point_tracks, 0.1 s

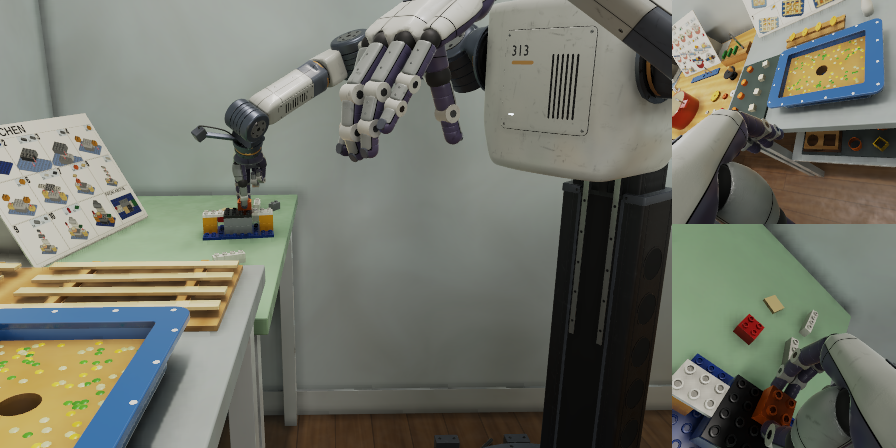R -215 -55 1406, 2 96 27, -16 -26 95, 26, tips 15 25 124, 24 66 125, 6 66 125, -10 43 56, -22 42 51. L 59 -76 521, 1 96 27, 82 -16 55, 96, tips 15 12 123, 21 -106 124, 4 -106 125, -13 -107 122, -28 -104 102. Base. Camera 1150, -1 -96 -26
0: (240.2, 148.1, 1.373)
1: (243.4, 201.5, 1.384)
2: (243.1, 197.1, 1.428)
3: (0.015, 0.025, 0.124)
4: (0.024, 0.066, 0.125)
5: (0.006, 0.066, 0.125)
6: (-0.010, 0.043, 0.056)
7: (-0.022, 0.042, 0.051)
10: (406.7, -12.7, 0.489)
11: (451.2, 130.3, 0.553)
12: (349.8, 141.0, 0.489)
13: (0.015, 0.012, 0.123)
14: (0.021, -0.106, 0.124)
15: (0.004, -0.106, 0.125)
16: (-0.013, -0.107, 0.122)
17: (-0.028, -0.104, 0.102)
base: (0.000, 0.000, 0.000)

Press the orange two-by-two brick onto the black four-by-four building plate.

0: (240.3, 152.1, 1.376)
1: (243.6, 204.6, 1.393)
2: (243.4, 201.5, 1.423)
3: (0.018, 0.056, 0.113)
4: (0.022, 0.052, 0.121)
5: (0.005, 0.051, 0.119)
6: (-0.010, 0.043, 0.055)
7: (-0.021, 0.041, 0.051)
10: (406.1, -12.3, 0.489)
11: (450.7, 130.6, 0.553)
12: (349.3, 141.4, 0.489)
